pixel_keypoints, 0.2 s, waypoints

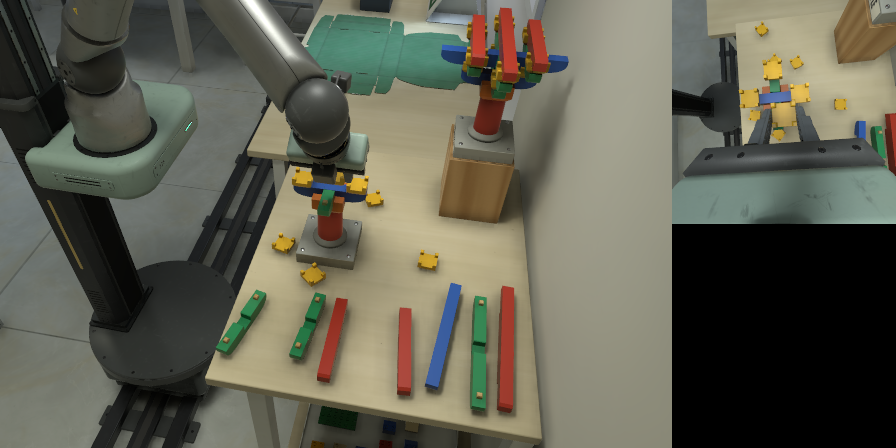R -1 -82 871, 10 25 96, 98 15 -14, 33. Base. Camera 1524, 1 -71 -70

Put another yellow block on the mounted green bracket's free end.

R479397510482435506494438511
